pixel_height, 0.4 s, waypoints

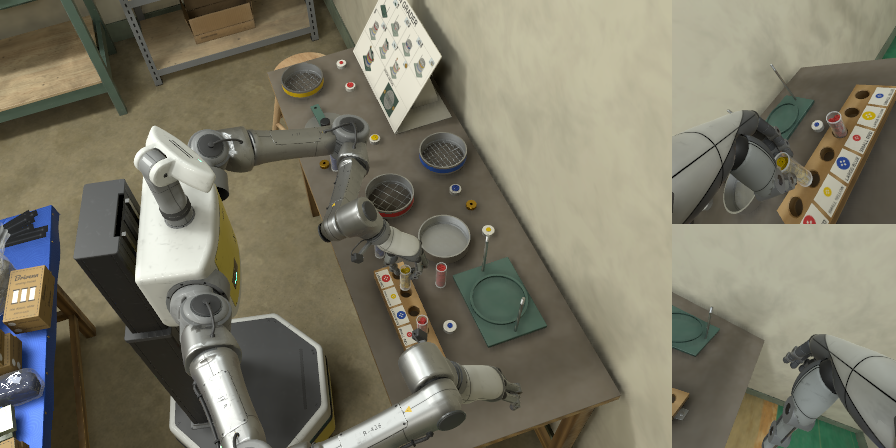R 146 1295 486, 0 100 0, 99 0 10, 104, tips 9 -10 133, 25 112 135, 7 113 135, -11 113 131. L 25 1469 881, -1 100 0, -99 -1 13, 20, tips 16 -32 134, 26 -68 135, 7 -68 135, -11 -47 60. Base. Camera 1597, -8 81 58, 99 10 0

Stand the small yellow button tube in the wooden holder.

R477395302500500500500 L405274121500500499485t500482495i499508498m499508497r500501500 B500500500
